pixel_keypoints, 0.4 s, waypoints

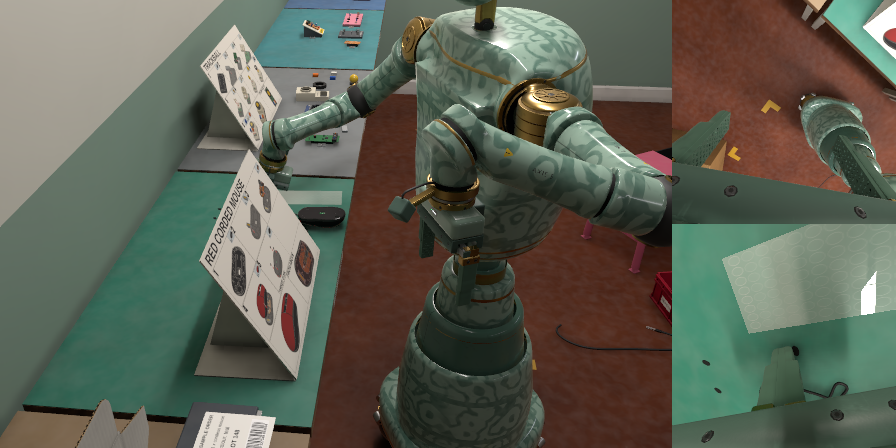R -193 -50 1745, -25 80 54, 97 25 9, 0. L 156 69 967, 1 84 53, -31 -51 80, 110. Base. Camera 903, -1 -85 -53

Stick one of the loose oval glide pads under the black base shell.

R446414502433472501441474502 L613463500587534500627610500 B500500500
